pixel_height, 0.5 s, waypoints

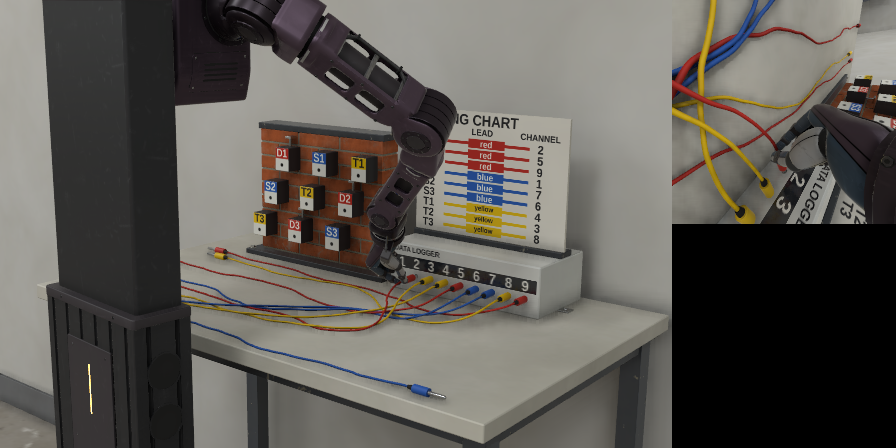R 125 522 1858, 60 73 34, -73 31 61, 0, tips 13 31 105, 14 46 106, 5 36 62, -8 34 55, -18 33 50. Base. Camera 561, 0 22 98, 100 0 0

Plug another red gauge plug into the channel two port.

R398279039500500500501t501509497i502489497m500500495r500500496l501500497 B500500500
